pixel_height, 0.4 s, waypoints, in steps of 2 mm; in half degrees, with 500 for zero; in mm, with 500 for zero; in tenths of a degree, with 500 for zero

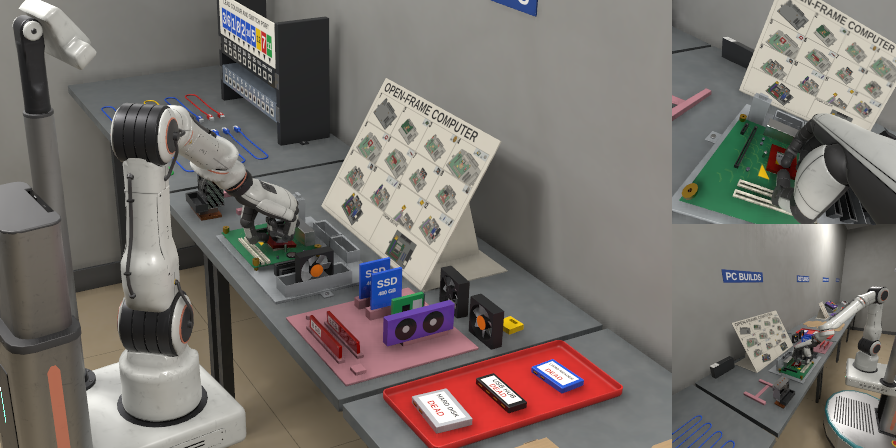R -152 1056 2165, -6 98 17, 95 0 31, 0, tips 24 52 154, 26 79 157, 9 62 96, -14 59 86, -31 57 78. Base. Camera 1888, 0 42 91, 100 0 0

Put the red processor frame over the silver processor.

R270243414500500500500t500502499i500497499m500500500r500500500l501500500 B500500500
